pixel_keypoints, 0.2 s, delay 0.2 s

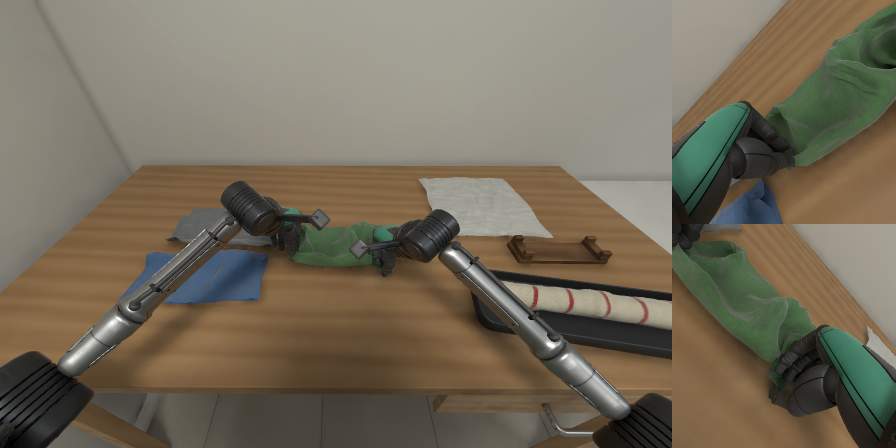R 102 92 598, 0 73 68, -20 -67 72, 14, tips 15 31 125, 21 61 126, 4 59 126, -13 60 122, -28 62 109. L -94 55 600, 0 75 66, -17 65 -74, 0, tips 13 -42 125, 19 -53 126, 4 -49 126, -13 -47 122, -28 -49 109. Base. Head 0 35. Camera 1336, 0 -76 -65

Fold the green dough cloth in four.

R552503504546566511543556495t500510500i500491500m500490500r500492500l500492500 L450472501456542497458529505t505472488i500517493m501508496r500500500l500500500 B500500500 E500500
